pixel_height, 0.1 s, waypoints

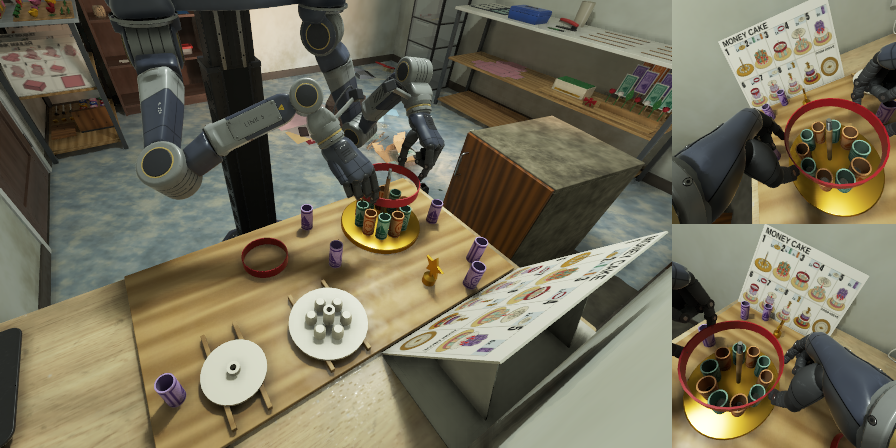R 86 453 588, 27 95 15, 59 -4 -81, 29, tips 15 16 125, 15 77 125, 6 43 74, -10 41 66, -22 39 60. L 209 451 676, -23 95 -22, -59 4 81, 29, tips 15 -16 125, 15 -77 125, 6 -44 74, -9 -40 66, -21 -39 59. Base. Camera 607, 3 69 73, 100 -5 0

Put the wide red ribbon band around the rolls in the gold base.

R362199129501499499498t503501500i501498500m500500500r500500500l500500500 L407179130500499499498t505498500i500501500m500500500r500500499l500500500 B500499500
